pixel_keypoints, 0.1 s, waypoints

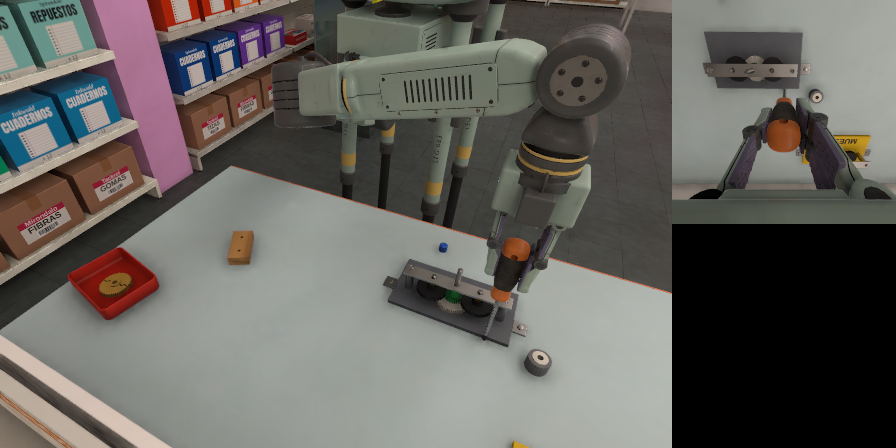R 225 54 507, 1 78 62, 89 28 -36, 30. Base. Camera 520, 0 -78 -63

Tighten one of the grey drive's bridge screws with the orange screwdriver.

R702440491664553484680560505 B500500500
